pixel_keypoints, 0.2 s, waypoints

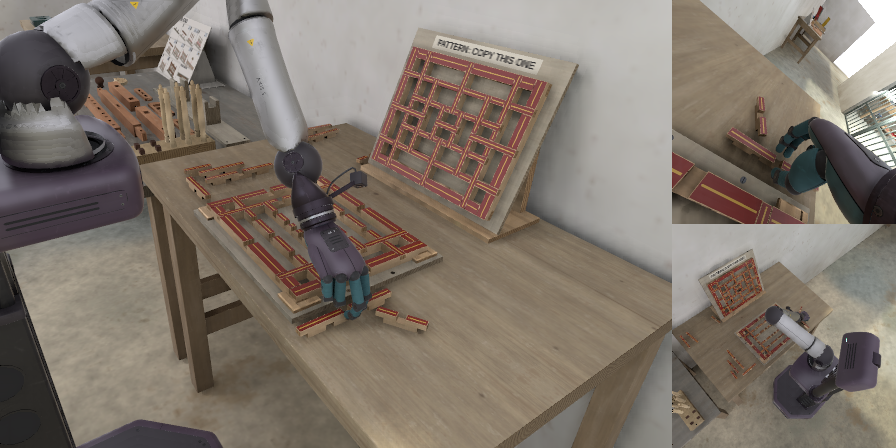R 16 130 828, -1 88 47, 57 39 -72, 22, tips 15 28 125, 24 66 125, 7 65 125, -10 40 66, -21 39 59. Base. Camera 1377, 3 -86 -50

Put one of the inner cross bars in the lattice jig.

R509536511503622508515638512t500502500i500498500m500498500r500500500l500500499 B500500500
